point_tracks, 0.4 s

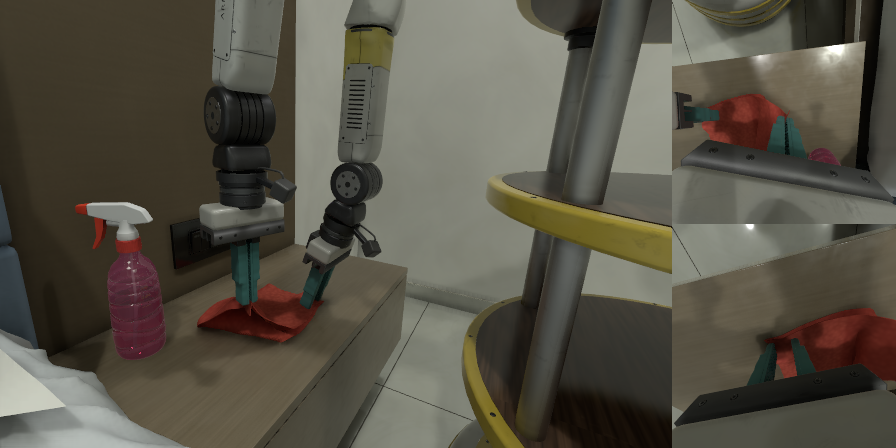R -50 151 690, -33 86 39, -46 21 -86, 27. L -138 108 518, -4 96 26, -74 15 -66, 3. Camera 345, 4 -97 -26
0: (329.8, 248.0, 0.643)
1: (316.5, 291.8, 0.710)
2: (304.6, 301.0, 0.669)
10: (242.8, 217.9, 0.487)
11: (238.8, 295.1, 0.511)
12: (252.1, 290.9, 0.526)

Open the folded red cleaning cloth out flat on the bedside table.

0: (329.9, 244.7, 0.642)
1: (316.7, 288.8, 0.710)
2: (304.7, 297.9, 0.669)
10: (242.8, 217.9, 0.487)
11: (239.7, 294.9, 0.512)
12: (251.4, 291.2, 0.525)
